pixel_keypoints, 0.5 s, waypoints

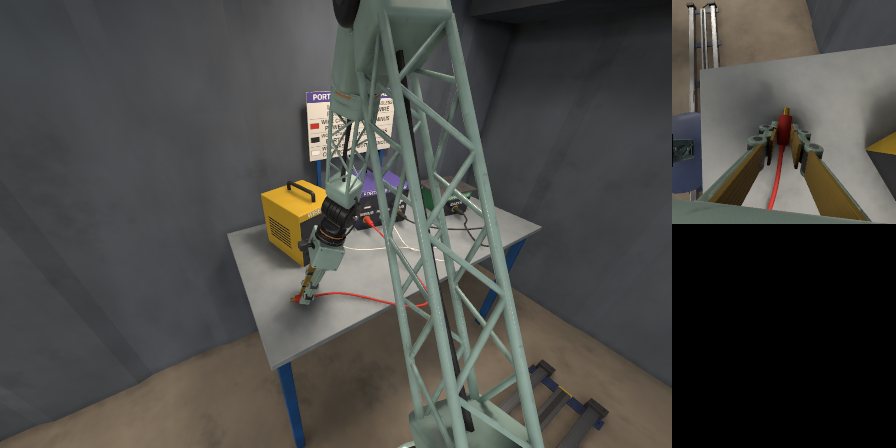R -103 239 832, -35 83 44, -20 -52 83, 23. Base. Camera 678, 0 -84 -54

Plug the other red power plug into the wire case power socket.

R487520453475564479475557457 B500500500
